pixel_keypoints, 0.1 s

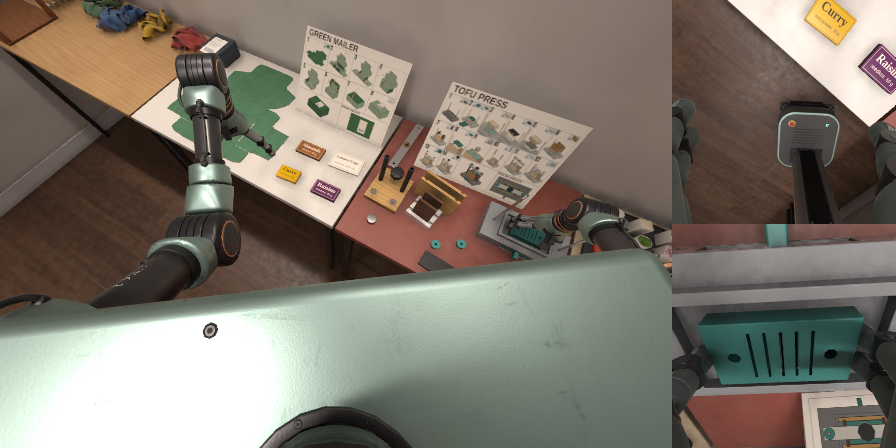R 633 29 831, 11 22 97, -86 -47 21, 103, tips 0 -62 145, 12 58 147, -12 58 147. L -254 -192 699, 0 40 92, 99 -10 4, 126, tips 0 75 145, 12 -74 147, -12 -74 147. Base. Camera 832, 0 -39 -92

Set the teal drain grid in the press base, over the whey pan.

R717500501708524502673500500t500501500i500500501m500500501 L391345500434391500381398500 B500500500
